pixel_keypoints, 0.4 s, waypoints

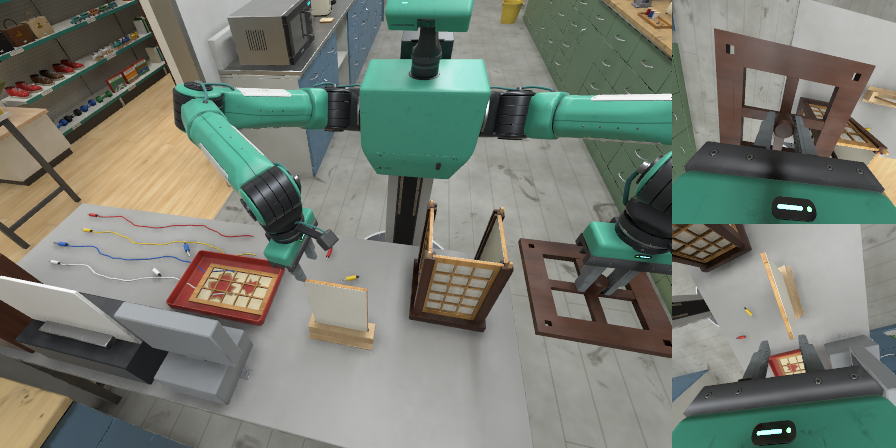R -62 83 645, 18 61 77, -36 77 -52, 43. L 423 99 516, 7 68 73, -97 -11 20, 27. Base. Camera 819, -8 -68 -73

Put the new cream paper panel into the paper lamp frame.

R484513472495553474488589469 L803517499751588494764590504 B500500500
